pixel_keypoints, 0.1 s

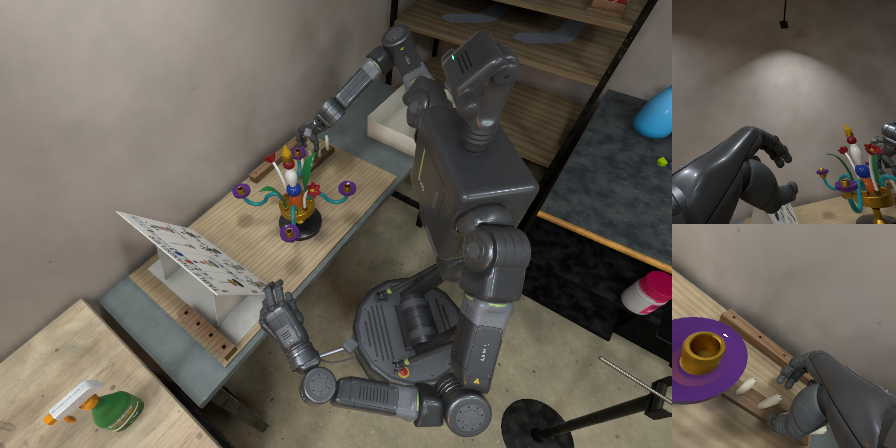R -99 -283 1351, 4 59 80, -79 -47 39, 39, tips 15 19 125, 24 72 126, 6 73 126, -10 40 66, -22 39 60. L -123 156 838, -21 -49 85, 54 67 52, 26, tips 15 -26 124, 24 -67 125, 7 -68 125, -10 -40 66, -21 -39 60. Base. Camera 1876, -4 -59 -80

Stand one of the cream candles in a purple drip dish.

R469349504478391505468383502t500501500i499497499m500496500r500500500l500500500 L452655500t500500500m500500500r500500500l500500500 B500500500
